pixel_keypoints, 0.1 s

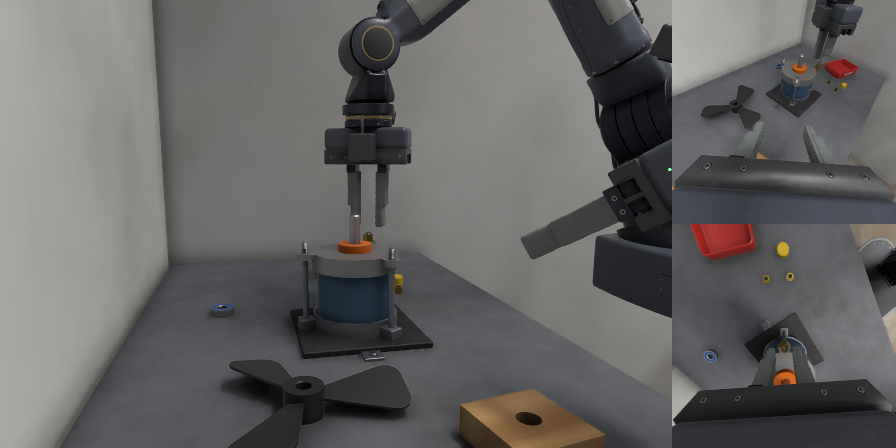R 44 -9 680, 1 99 15, 96 4 -29, 24. L 188 11 427, -64 45 63, 65 -12 75, 56. Base. Camera 235, -1 -99 -15

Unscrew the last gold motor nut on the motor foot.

R531368503516498504546500502 L861410500 B500500500
